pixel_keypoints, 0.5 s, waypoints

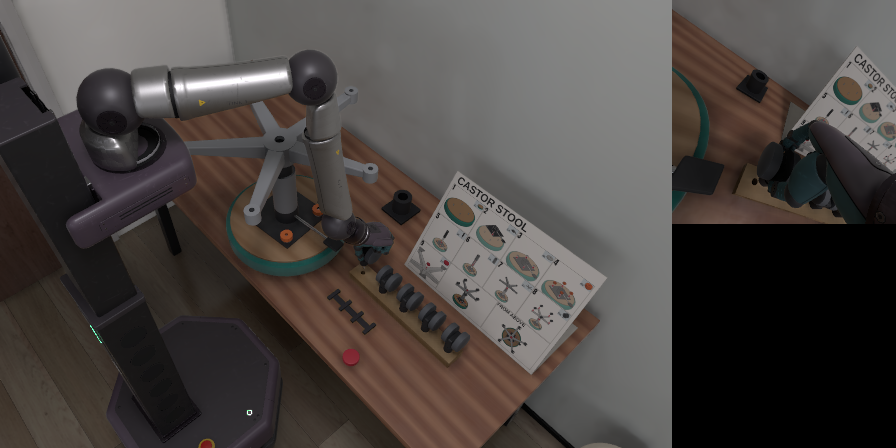R 89 71 1494, -1 63 77, 83 -42 36, 39, tips 15 17 124, 25 64 126, 6 77 125, -10 41 57, -22 42 51. Base. Camera 1307, 1 -64 -77

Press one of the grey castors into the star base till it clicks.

R526469449517523454532512450t503536489i497481493m499483495r500501499l500500500
